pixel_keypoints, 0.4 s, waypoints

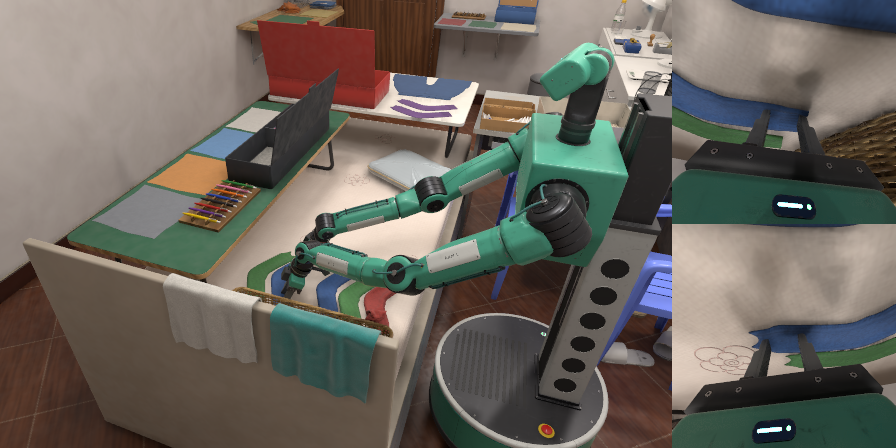R -107 131 1791, -36 60 72, -58 46 -67, 40. L -175 246 1627, -43 75 50, 7 58 -81, 40. Base. Camera 1150, 0 -82 -57

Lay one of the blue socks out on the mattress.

R481524501476546501466558501 L462570500448616501448598501 B500499500
